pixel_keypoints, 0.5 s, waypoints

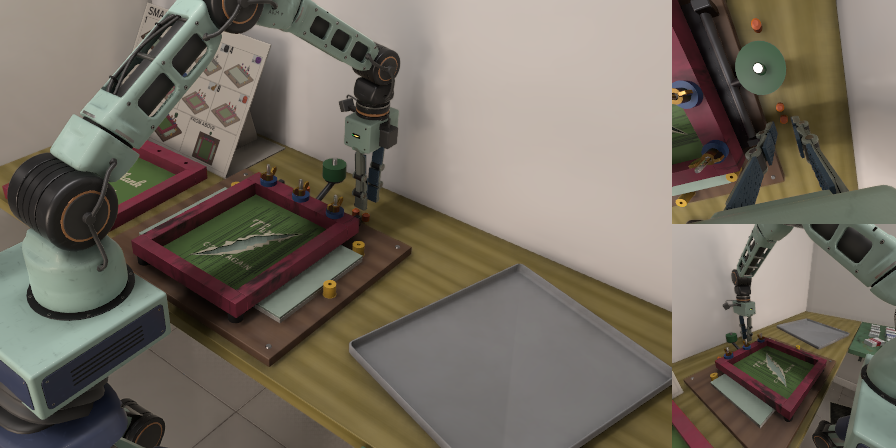R 63 -58 1437, -3 82 57, 63 -43 65, 28. Base. Camera 1621, 3 -83 -56

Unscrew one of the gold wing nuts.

R529321453515412455536400454 B500500500
